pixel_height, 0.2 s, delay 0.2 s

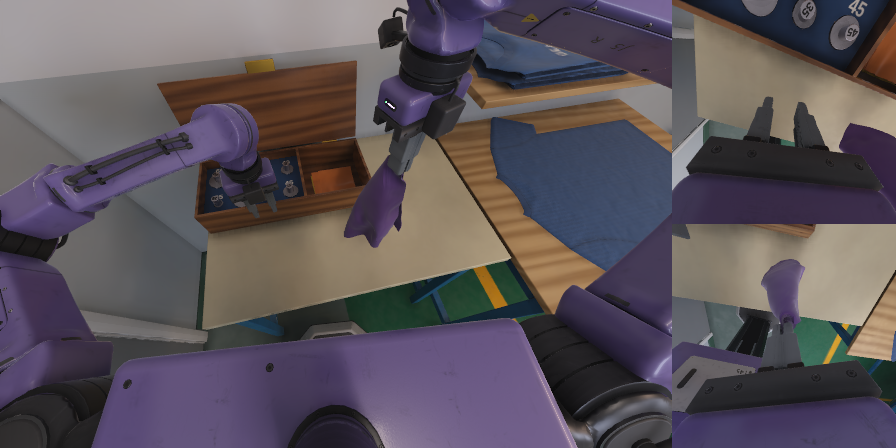R 98 254 255, 0 100 -1, 84 1 54, 2. L -169 442 298, 0 100 0, 92 0 38, 32. Base. Head -6 60. Camera 607, 0 87 50, 100 0 0

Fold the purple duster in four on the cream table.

R399161354500500500498 L263207165 B500500500
